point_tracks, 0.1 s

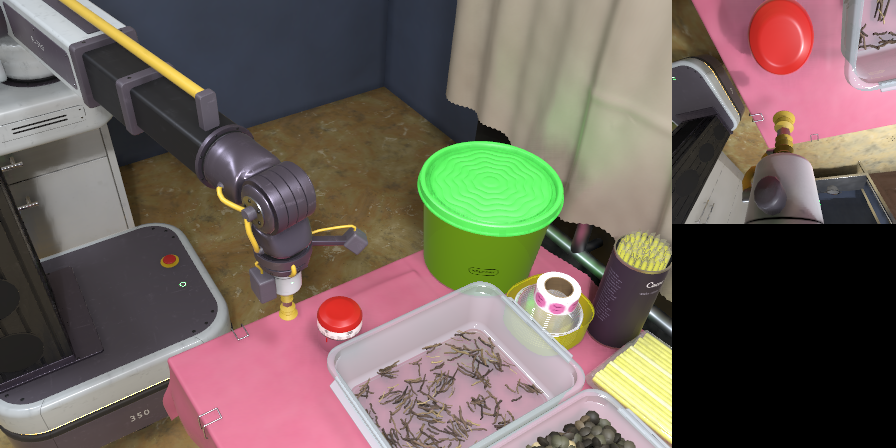R -61 117 854, 1 75 66, 50 57 -65, 40. Camera 730, 0 -75 -66
0: (282.4, 245.7, 0.775)
1: (277.6, 298.1, 0.874)
2: (298.7, 328.3, 0.835)

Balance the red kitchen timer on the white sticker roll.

0: (287.0, 244.3, 0.777)
1: (281.8, 296.7, 0.876)
2: (302.9, 326.8, 0.837)
